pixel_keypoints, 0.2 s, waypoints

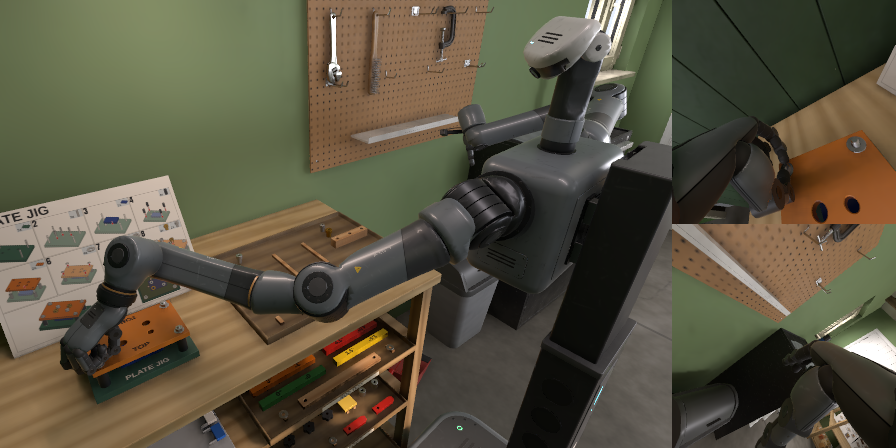R 479 -252 1454, 29 72 64, 28 -70 66, 96, tips 17 -13 122, 29 106 123, 6 107 125, -18 107 121. L -444 262 773, -2 87 48, 60 -38 70, 1, tips 17 -33 107, 25 -56 109, 6 -44 71, -13 -41 63. Base. Camera 687, 1 -87 -49

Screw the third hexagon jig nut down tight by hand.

R632347500t500500500i500500500m500500500r500500500 L244634500267705498259712503t501493497i499507496m500500499r500499499 B500500500
